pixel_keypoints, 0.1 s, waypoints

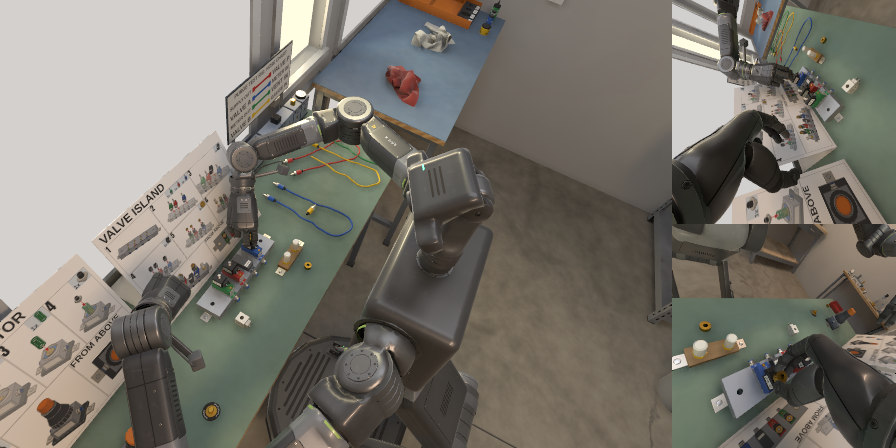R -233 32 1142, -17 57 80, 15 82 -55, 11, tips 14 34 124, 24 58 125, 6 61 125, -10 43 56, -22 42 51. L -354 169 867, -56 32 76, -41 69 -60, 50, tips 15 -15 124, 24 -79 126, 6 -79 125, -10 -40 66, -22 -39 59. Base. Camera 1065, 17 -58 -79

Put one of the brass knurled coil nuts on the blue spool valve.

R413477499416513496411520502t503518494i498492497m500491496r500500500l500500500 L344604500317641502337604498t500500500r500500500l500500500 B500500500
